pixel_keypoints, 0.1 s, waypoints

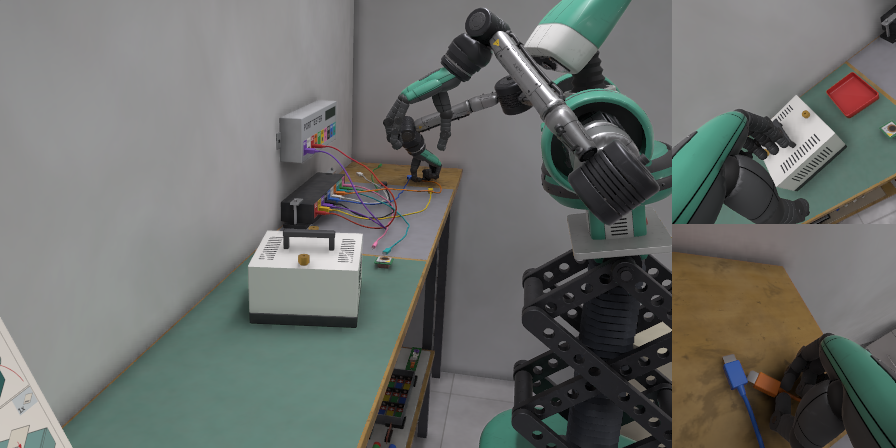R 275 -130 2210, -10 90 43, 87 -13 48, 0, tips 18 36 106, 19 54 107, 6 43 73, -10 40 65, -21 39 59. L 149 -146 1225, -1 95 30, 97 9 -24, 61, tips 15 -9 125, 21 -85 126, 4 -85 125, -12 -86 122, -27 -87 110. Base. Camera 538, 1 -95 -30

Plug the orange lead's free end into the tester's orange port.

R590386500t501505498i501495498m500500497r500500497l501500497 L586274500606378500558374501t500500500i500501500m500500500r500500500l500500500 B500500500
